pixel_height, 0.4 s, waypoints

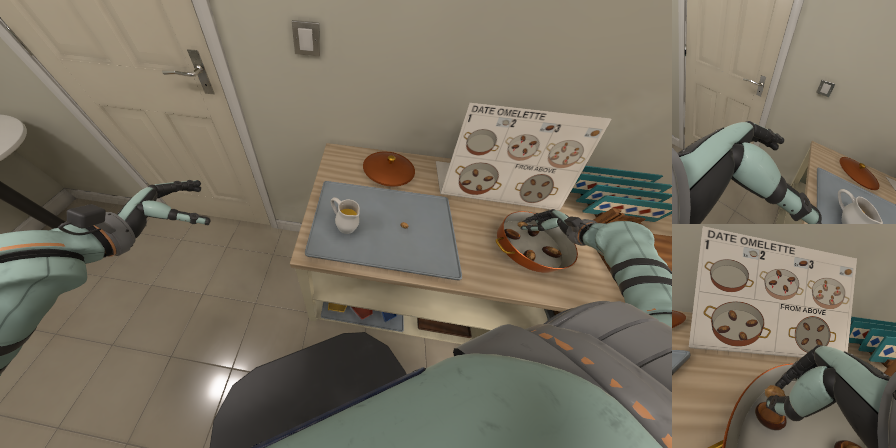R 594 534 394, -48 82 32, 55 0 84, 4, tips 13 26 104, 13 50 105, 6 37 53. L -241 319 272, 79 45 42, 48 -3 -87, 81, tips 13 10 103, 18 -89 104, 3 -89 105. Base. Camera 605, 3 81 58, 100 -3 0

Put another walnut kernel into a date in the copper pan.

R518229039500504500496t501511497i501490497m500500500 L198201286500500500500
